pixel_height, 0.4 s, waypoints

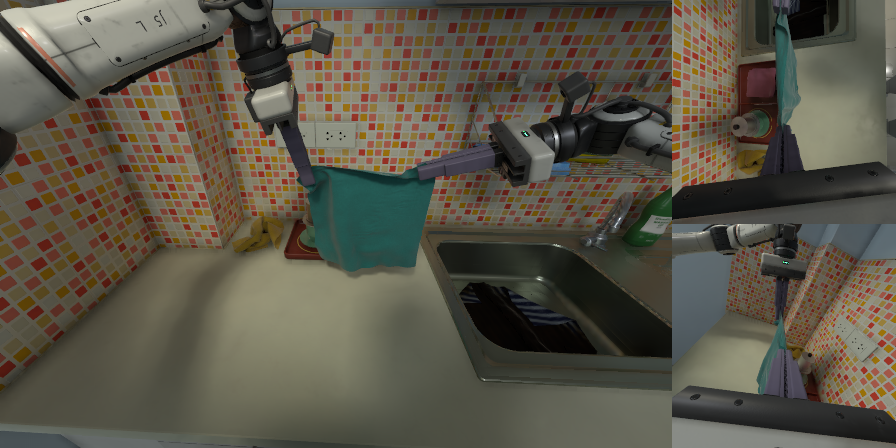R 163 147 428, -92 32 22, 15 -24 96, 2. L -54 162 437, 23 95 23, 10 22 -97, 2. Base. Head 3 31. Camera 452, 0 52 85, 100 0 0

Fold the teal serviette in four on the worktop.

R422170303502498504501 L301168304502504508501 B500500500 E500501
